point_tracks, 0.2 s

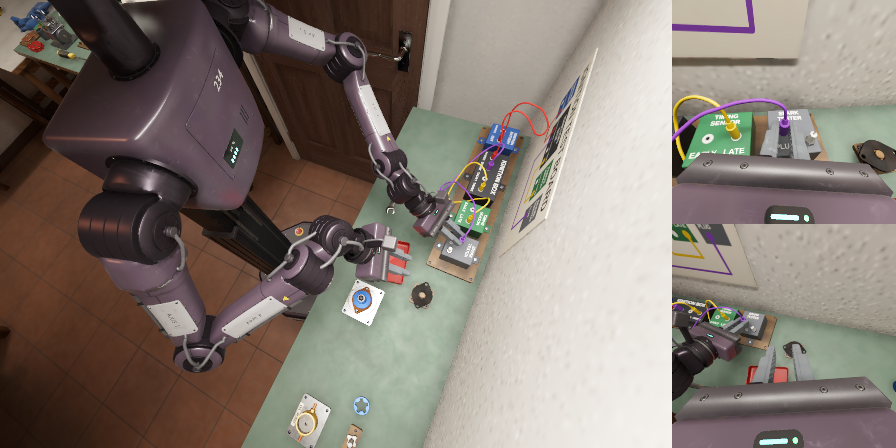R 151 90 674, 77 33 55, -15 92 -35, 23. L 332 39 828, 76 63 17, -59 78 -22, 13. Base. Camera 1759, -16 -38 -91
0: (364.6, 248.3, 0.609)
1: (404.2, 254.5, 0.682)
2: (402.8, 273.6, 0.667)
10: (426.3, 209.1, 0.807)
11: (454.7, 242.2, 0.824)
12: (460.9, 232.6, 0.831)
base: (0.000, 0.000, 0.000)

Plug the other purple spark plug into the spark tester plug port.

0: (365.0, 248.1, 0.608)
1: (404.5, 254.4, 0.682)
2: (403.1, 273.4, 0.667)
10: (425.2, 210.5, 0.825)
11: (452.6, 240.8, 0.850)
12: (456.3, 235.1, 0.854)
base: (0.000, 0.000, 0.001)
